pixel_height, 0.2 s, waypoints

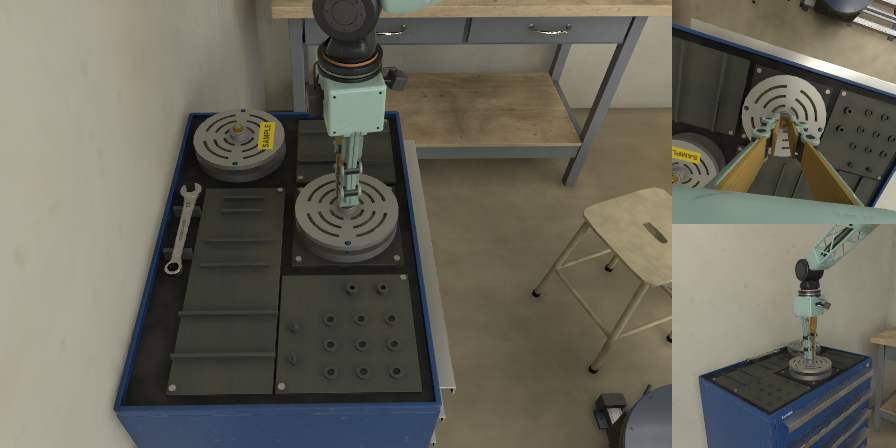R 20 674 687, 0 100 0, 16 0 -99, 16. Camera 763, 0 74 67, 100 0 0

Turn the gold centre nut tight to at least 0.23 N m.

R346188089500518500515
